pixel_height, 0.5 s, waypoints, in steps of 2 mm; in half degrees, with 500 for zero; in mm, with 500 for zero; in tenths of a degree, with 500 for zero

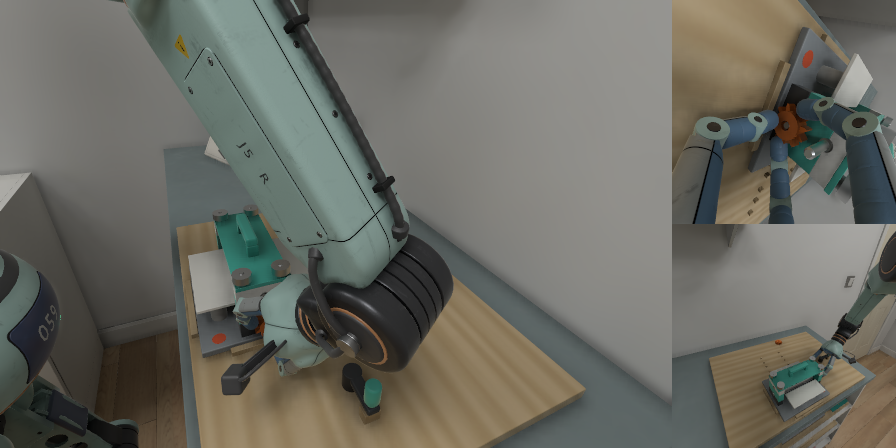R -72 341 333, -45 69 56, -17 -69 71, 26, tips 0 -15 145, 24 8 147, -22 6 147. Base. Camera 1237, 1 49 87, 100 -3 0

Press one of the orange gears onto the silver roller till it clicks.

R274334449500501501528t500481502i506510499m492512499 B500500500
